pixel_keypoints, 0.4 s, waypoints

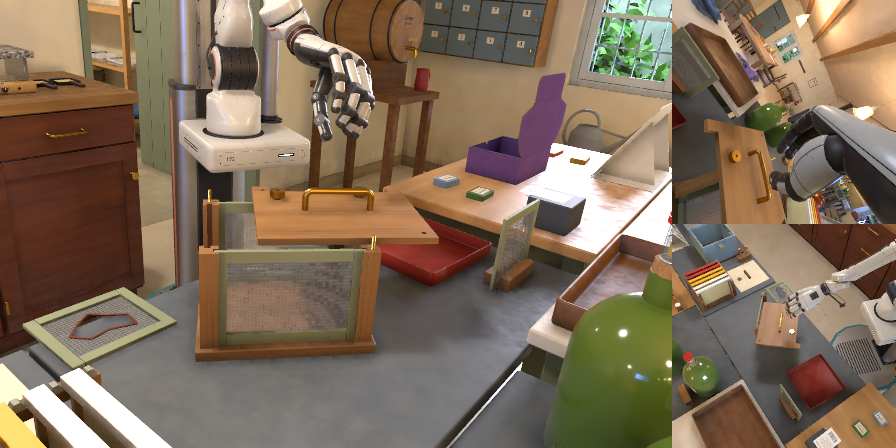R 7 -177 1036, -4 98 -17, 83 -6 -56, 35, tips 22 38 177, 30 94 178, 6 94 178, -18 95 173, -40 98 155. Base. Camera 1282, 8 -92 -38

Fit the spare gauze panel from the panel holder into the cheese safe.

R592274524569364537597364537t500500500i500500500m500501501r500500500l500500500 B500500500
